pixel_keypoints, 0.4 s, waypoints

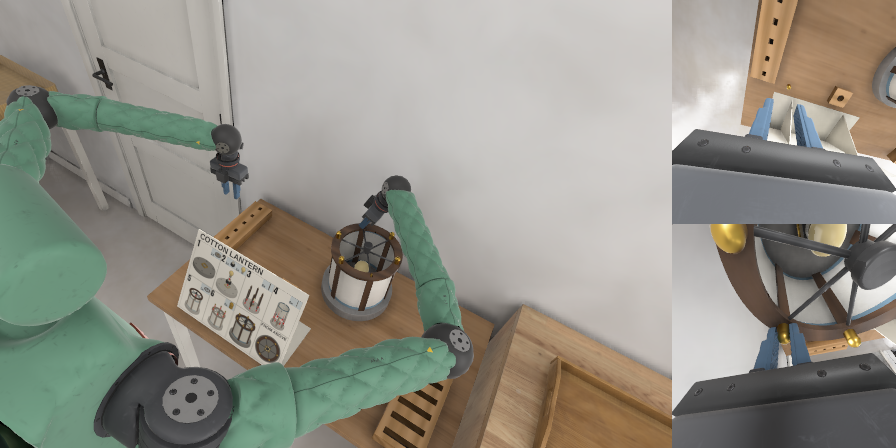R 98 -4 1342, -40 48 78, -52 58 -62, 17. L -342 -103 1278, -12 68 73, 89 40 -23, 30. Base. Camera 1981, 11 -68 -73

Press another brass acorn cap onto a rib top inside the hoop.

R545470500531491503524503496 L393409499 B500500500
